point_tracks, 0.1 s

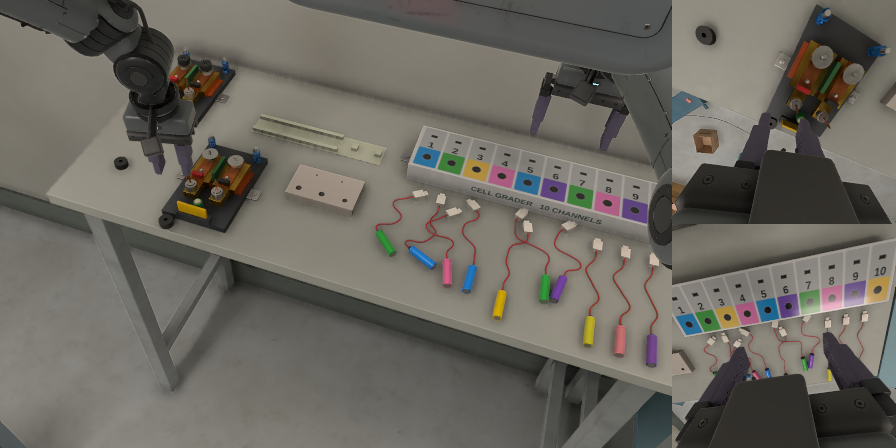R 359 -142 953, -2 64 77, 94 27 -19, 94. L -264 -97 1008, -2 60 80, 100 8 -3, 34. Base. Camera 819, 2 -64 -77
0: (596.8, 64.6, 0.861)
1: (532.2, 121.2, 0.964)
2: (607.9, 139.0, 0.942)
10: (157.0, 108.2, 0.912)
11: (188.9, 164.7, 1.007)
12: (155.7, 162.1, 1.009)
base: (0.000, 0.000, 0.000)

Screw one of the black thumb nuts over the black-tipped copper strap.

0: (596.9, 64.6, 0.860)
1: (532.3, 121.2, 0.964)
2: (608.0, 139.0, 0.941)
10: (146.3, 127.8, 0.907)
11: (178.6, 185.8, 0.998)
12: (146.7, 179.9, 1.005)
